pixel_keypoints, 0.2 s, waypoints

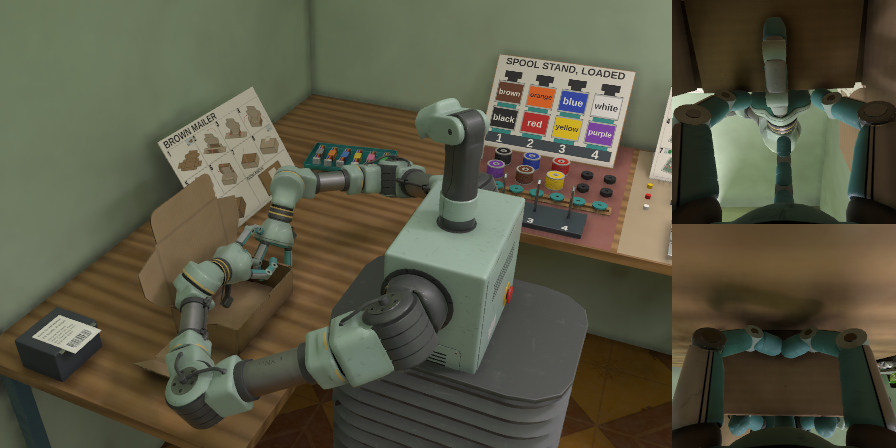R -174 135 1663, -25 97 1, 59 17 -79, 8, tips 0 -10 126, 6 2 124, -16 10 132. L -182 60 1606, 42 -26 87, -85 24 47, 68, tips 0 39 146, 34 -26 146, -38 -22 147. Base. Camera 1817, -1 -84 -54

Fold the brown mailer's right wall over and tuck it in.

R440514502426585500430587504t500511494i487493490m526483476 L394569505406554506439539503t500514501i507507500m500500500 B500500500
